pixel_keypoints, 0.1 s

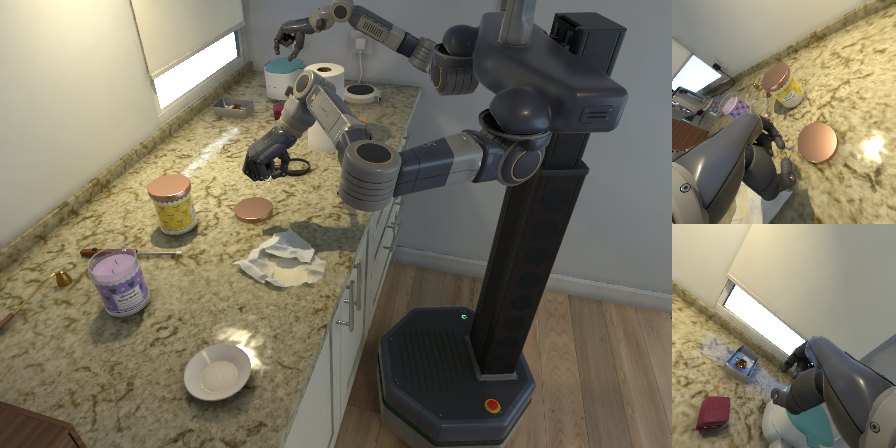R -167 -550 1515, -39 68 62, -89 -44 -8, 16, tips 15 25 124, 15 68 125, 6 44 74, -10 40 66, -21 39 60. L -157 -98 1076, 0 80 60, 95 -19 25, 7, tips 17 -31 107, 18 -61 108, 7 -45 64, -10 -43 58, -22 -41 52. Base. Camera 678, -1 -80 -61

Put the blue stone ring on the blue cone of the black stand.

R460193500454251500442241500t500500500i500500500m500500500r500500500l500500499 L445353527453423523445423527t500497498i501505498m500500500r500500500l501501500 B500500500
